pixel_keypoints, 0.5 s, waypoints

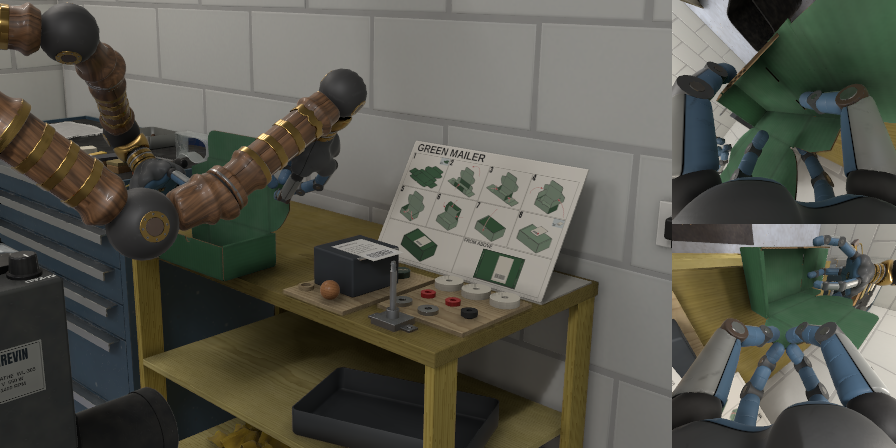R -103 -75 1727, -41 52 75, 17 -76 63, 20, tips 0 -22 177, 17 -1 176, 0 18 176, -12 0 174. L -320 8 1933, 58 76 -28, -52 61 60, 74, tips 0 43 178, 94 -2 181, 0 -50 179, -57 -18 181. Base. Camera 573, 0 -96 -27

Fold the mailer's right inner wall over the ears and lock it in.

R476384503447448502453423505t500499503i506501503m500506503r488500506 L324443501343527502363484499t500509502i494501501m500500500r506501499 B500500500
